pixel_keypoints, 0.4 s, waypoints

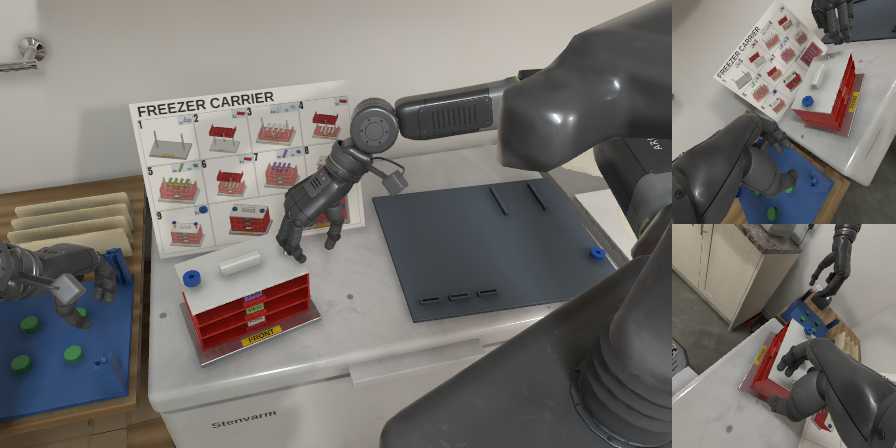R -34 38 855, 0 72 69, -91 29 -30, 36, tips 15 21 124, 24 73 126, 6 72 125, -10 40 66, -21 39 59. L -334 116 731, 0 72 69, -24 67 -70, 31, tips 15 -24 124, 23 -70 125, 6 -70 125, -10 -40 66, -21 -39 60. Base. Camera 782, 0 -72 -69

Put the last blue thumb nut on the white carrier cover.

R574443549581516547553535542t500500500i500500500m500500500r500500500l500500500 L227533500247648497269600502t500500500i500500500m500500500r500500499l500500500 B500500500
